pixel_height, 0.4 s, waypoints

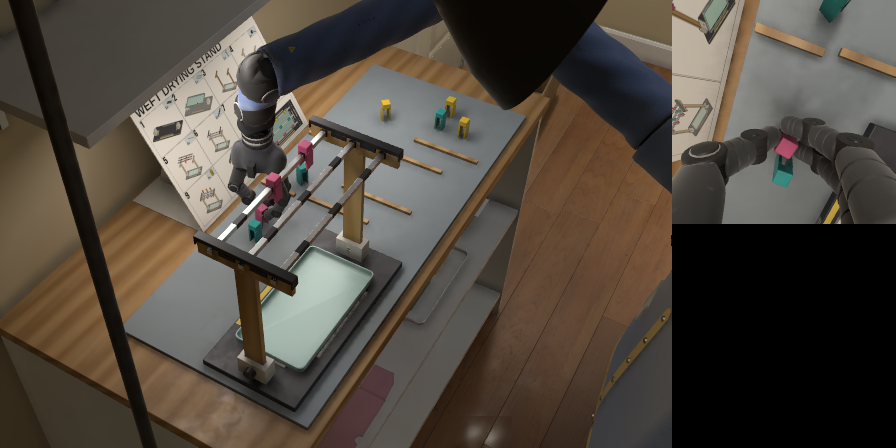R -151 1253 1291, -2 100 3, 97 2 -26, 5, tips 0 -15 176, 15 5 176, -15 20 178. Base. Camera 1318, 0 71 70, 100 0 0

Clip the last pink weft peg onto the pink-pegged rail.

R268197071500474500495t500505498i500500500m500493498 B500500500
